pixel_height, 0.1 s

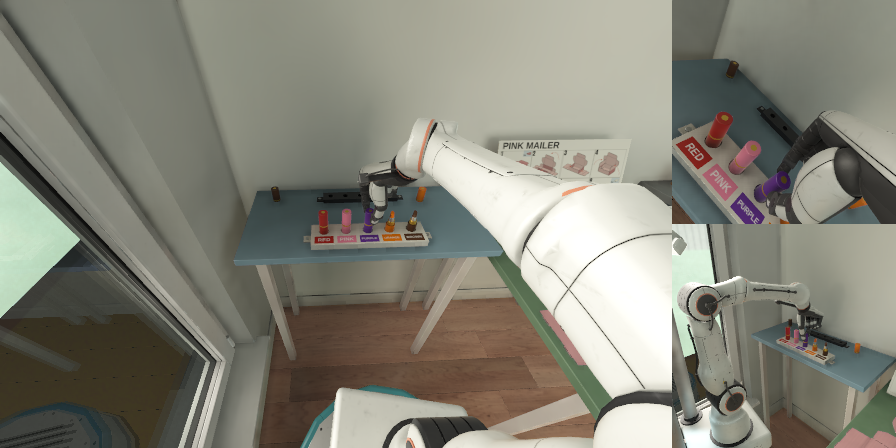R 97 429 518, -2 100 3, -30 -4 95, 13, tips 22 41 176, 22 87 178, 10 64 89, -15 61 79, -31 60 72. Base. Camera 515, 0 67 74, 100 0 0

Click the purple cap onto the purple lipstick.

R370211086500500500511t500492500i499510500m500500503r500499502l500499502 B500500500
